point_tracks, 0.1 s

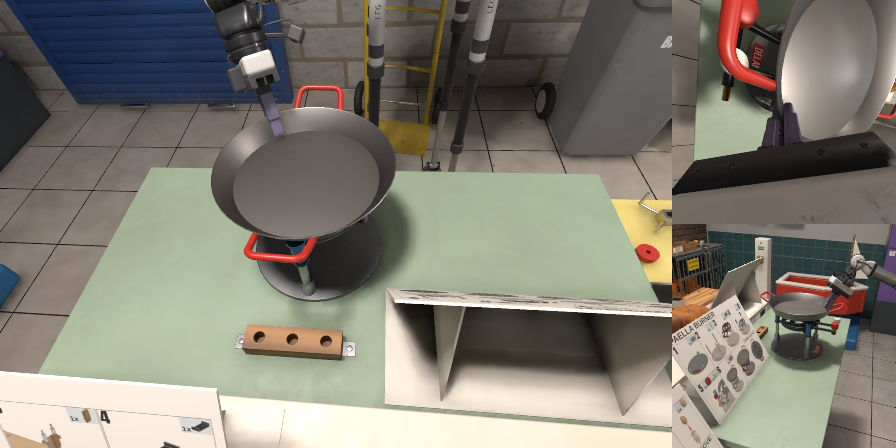R -105 -169 662, 29 88 38, 33 28 -90, 3. Base. Camera 616, -7 -61 -79
0: (250.1, 56.9, 0.617)
1: (274.6, 127.5, 0.673)
2: (277.0, 128.1, 0.652)
base: (0.000, 0.000, 0.000)

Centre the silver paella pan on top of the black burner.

0: (249.8, 55.2, 0.618)
1: (274.8, 126.1, 0.669)
2: (276.8, 126.3, 0.650)
